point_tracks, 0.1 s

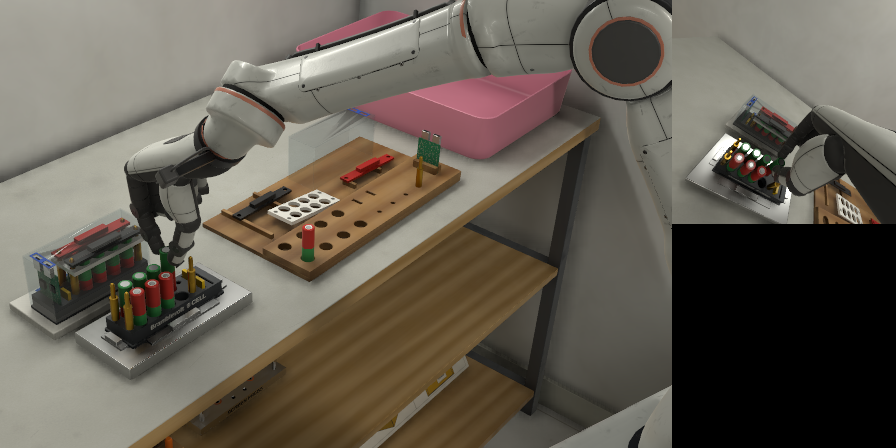R -223 30 1271, -7 82 57, -74 -42 52, 3, tips 22 49 176, 23 84 177, 9 63 90, -15 60 80, -31 59 72. Camera 1604, 4 -84 -54
0: (162.8, 168.3, 1.203)
1: (171.4, 249.9, 1.265)
2: (160.1, 242.4, 1.277)
3: (0.022, 0.049, 0.176)
4: (0.023, 0.084, 0.177)
5: (0.009, 0.063, 0.090)
6: (-0.015, 0.060, 0.080)
7: (-0.031, 0.059, 0.072)

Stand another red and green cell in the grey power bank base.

0: (163.4, 171.1, 1.205)
1: (171.3, 252.0, 1.268)
2: (161.4, 245.3, 1.278)
3: (0.023, 0.059, 0.173)
4: (0.024, 0.074, 0.174)
7: (-0.030, 0.059, 0.073)
